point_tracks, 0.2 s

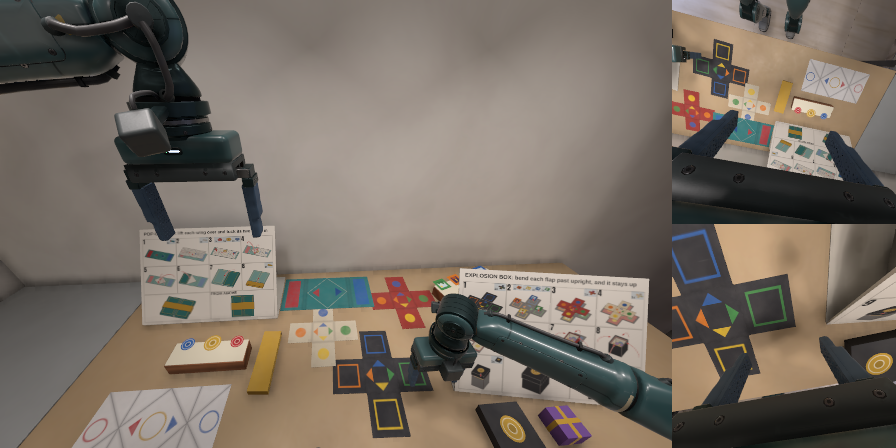R 219 346 506, 1 87 50, 100 -4 6, 86. L -169 6 304, 0 87 50, -100 3 -6, 110. Base. Camera 1433, 0 -87 -50
0: (444.3, 344.4, 0.446)
1: (408.9, 378.2, 0.503)
2: (454.3, 374.2, 0.509)
10: (179.5, 132.8, 0.244)
11: (160.3, 228.8, 0.300)
12: (259.0, 225.6, 0.307)
base: (0.000, 0.000, 0.000)

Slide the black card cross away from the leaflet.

0: (419.8, 335.5, 0.464)
1: (388.8, 368.9, 0.520)
2: (431.9, 365.2, 0.527)
